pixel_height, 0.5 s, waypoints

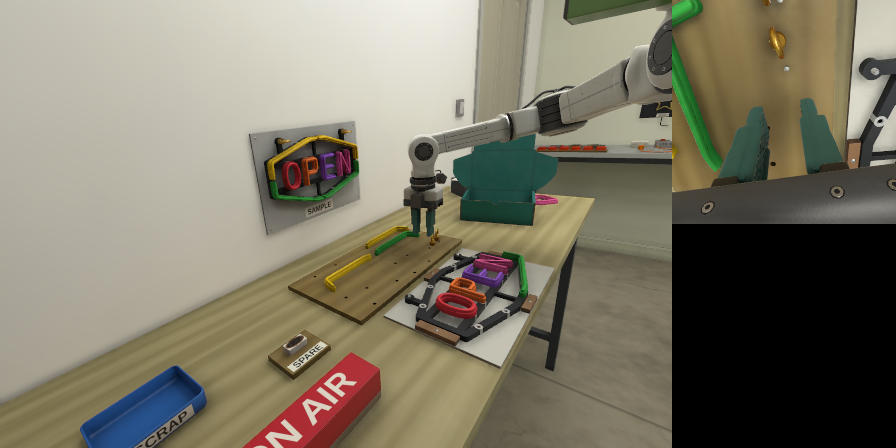R 218 329 825, 0 100 0, 78 -1 -63, 30. Base. Camera 396, -3 33 94, 100 9 0

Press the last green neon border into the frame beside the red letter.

R393227055501509501500
